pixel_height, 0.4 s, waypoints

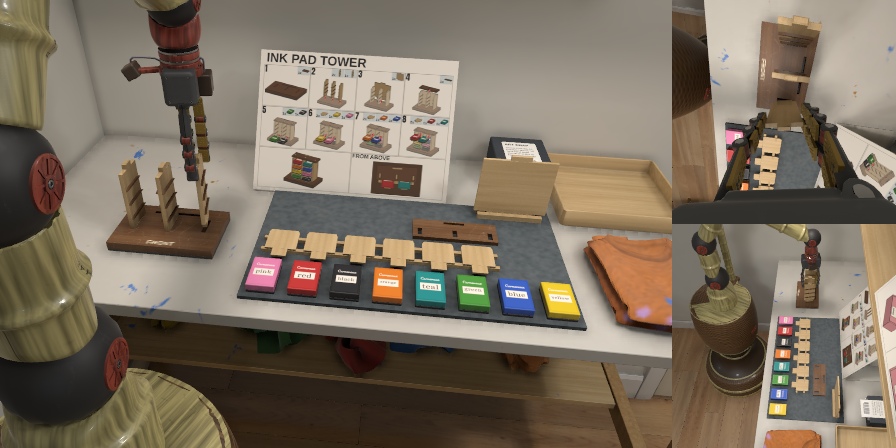R -241 497 885, 0 100 -1, -9 1 100, 56. Base. Camera 662, 1 58 82, 100 -3 0

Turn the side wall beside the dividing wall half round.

R194161165499424501491
